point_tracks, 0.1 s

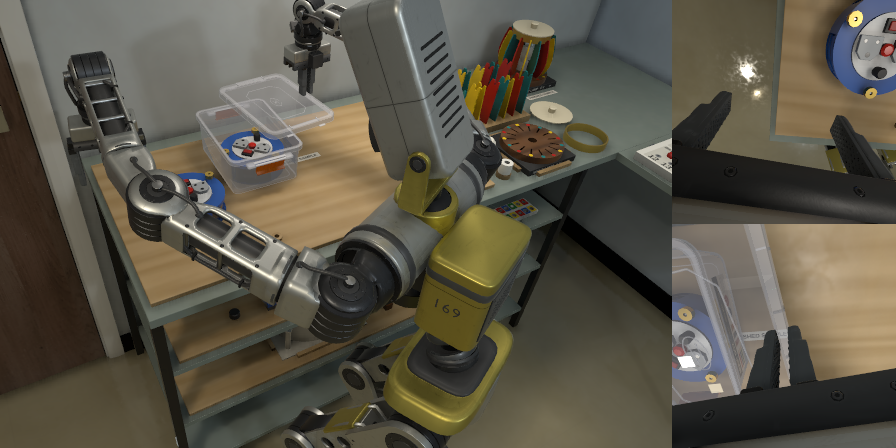R -77 -347 1457, -7 75 66, 78 -37 50, 10. L -421 -97 1076, -8 74 67, 92 -20 33, 100. Base. Camera 1705, 7 -74 -66
0: (306.8, 43.6, 1.378)
1: (300.1, 89.7, 1.450)
2: (309.6, 86.7, 1.465)
10: (100.9, 117.3, 0.996)
11: (145.8, 166.8, 1.096)
12: (79.0, 177.3, 1.056)
base: (0.000, 0.000, 0.000)

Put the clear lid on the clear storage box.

0: (292.3, 49.0, 1.343)
1: (287.6, 95.3, 1.418)
2: (294.6, 93.4, 1.427)
10: (100.7, 117.4, 0.996)
11: (145.6, 166.9, 1.096)
12: (78.7, 177.4, 1.056)
